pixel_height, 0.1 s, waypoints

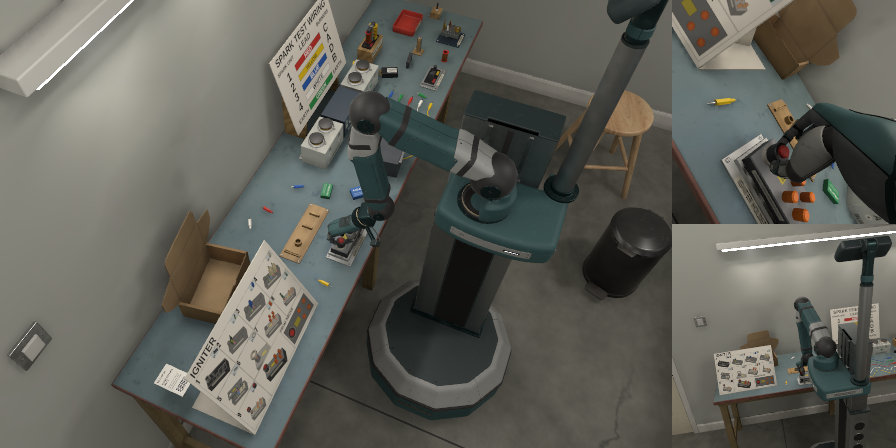R 9 1544 1010, 1 99 12, -100 0 10, 11, tips 11 28 124, 16 65 125, 6 44 63. Base. Camera 1614, 0 82 57, 100 0 0

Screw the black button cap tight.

R340240069485524503489t508521494i502481494m500500500 B501500500
